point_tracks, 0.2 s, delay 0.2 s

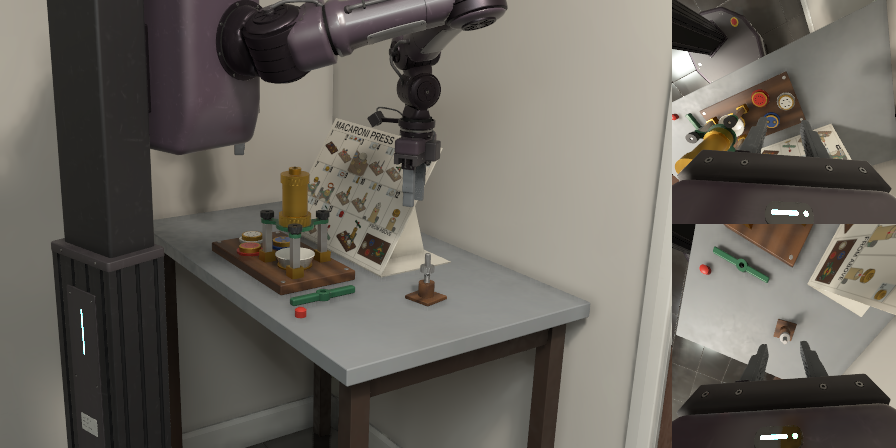R 150 -52 1658, -2 96 29, 42 -25 87, 46. L -214 -171 1900, -2 96 28, -7 -28 96, 47. Base. Camera 630, 2 -96 -29
0: (415.3, 134.8, 1.624)
1: (406.6, 199.9, 1.629)
2: (418.0, 192.3, 1.687)
10: (237.9, 91.8, 1.867)
11: (239.2, 143.0, 1.933)
12: (238.1, 149.0, 1.868)
base: (0.000, 0.000, 0.000)

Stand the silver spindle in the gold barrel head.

0: (431.7, 171.1, 1.627)
1: (425.7, 236.2, 1.632)
2: (431.6, 226.6, 1.692)
10: (238.2, 91.7, 1.867)
11: (239.4, 142.9, 1.933)
12: (238.4, 148.9, 1.868)
